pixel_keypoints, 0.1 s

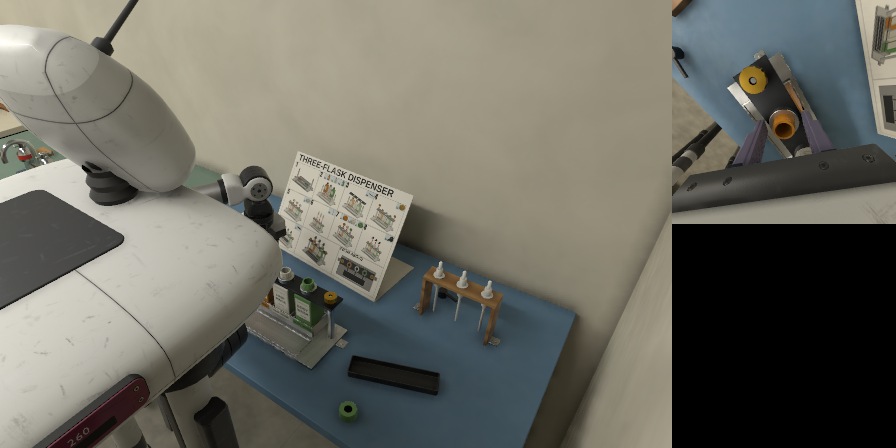R -178 96 1134, 0 83 55, 81 -33 49, 49. Base. Camera 852, -1 -83 -56

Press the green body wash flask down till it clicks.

R426479476418549477443534477 B500500500
